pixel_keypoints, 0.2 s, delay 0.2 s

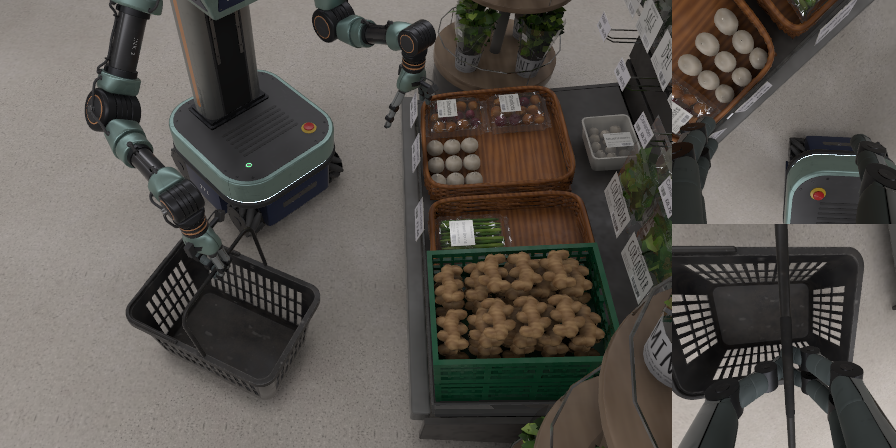R -278 107 1373, 15 66 74, 88 25 -40, 0, tips 0 -2 143, 12 5 145, -12 5 145. L 196 -313 1632, 0 60 80, -74 54 -41, 126, tips 0 75 145, 12 -74 147, -12 -74 147. Camera 1556, 0 -60 -80

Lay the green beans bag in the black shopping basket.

R363515494376562494383566494t500518489i500485492m500485492 L574277500551348500587311500
